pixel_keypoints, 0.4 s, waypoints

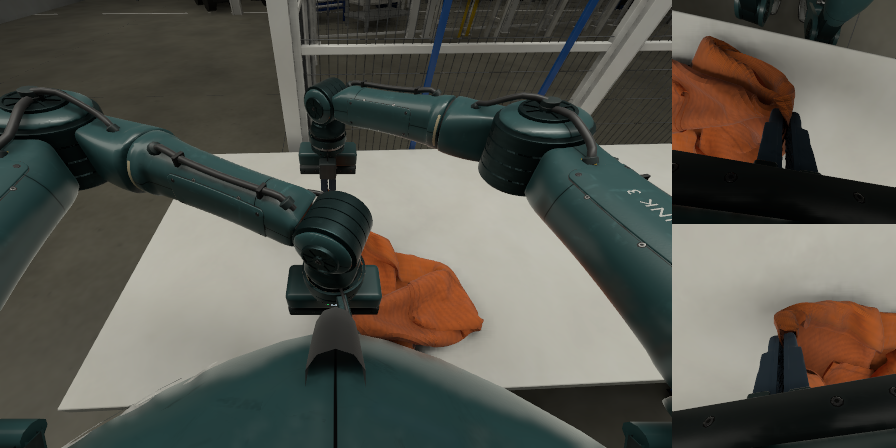R -17 -68 594, -1 66 75, 100 0 1, 3. L -3 147 399, -1 67 74, -100 0 -1, 5. Base. Head 0 48. Camera 1360, 0 -67 -74

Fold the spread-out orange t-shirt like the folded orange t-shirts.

R491385500489454500496454500 L497582500491641500504641500 B500531500 E500500
